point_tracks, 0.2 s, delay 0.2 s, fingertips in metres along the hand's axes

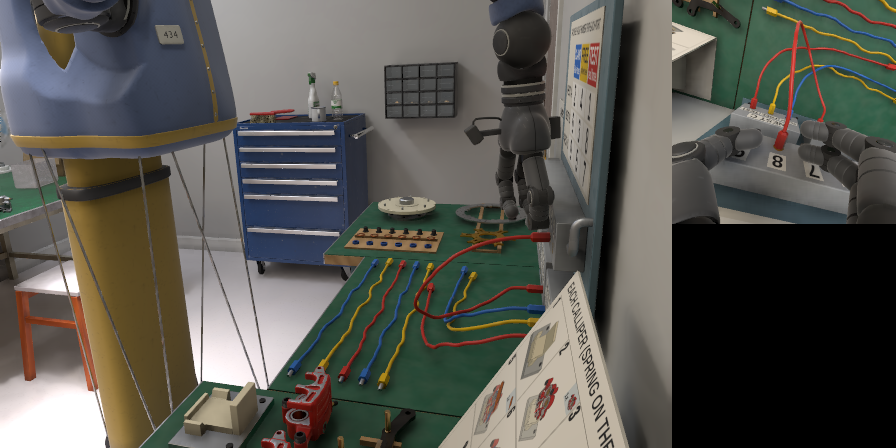R 290 -4 835, 12 95 27, 6 -28 96, 42, tips 0 -37 159, 15 28 160, -15 28 160. Base. Camera 499, -5 -96 -29
0: (523.6, 141.6, 0.803)
1: (531.7, 226.0, 0.805)
2: (520.4, 214.8, 0.865)
3 thumb: (0.000, -0.037, 0.159)
4 index: (0.015, 0.028, 0.160)
5 middle: (-0.015, 0.028, 0.160)
base: (0.000, 0.000, 0.000)

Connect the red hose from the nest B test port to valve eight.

0: (525.0, 128.1, 0.798)
1: (521.6, 212.8, 0.808)
2: (520.3, 203.0, 0.858)
3 thumb: (0.000, -0.030, 0.159)
base: (0.000, 0.000, -0.001)
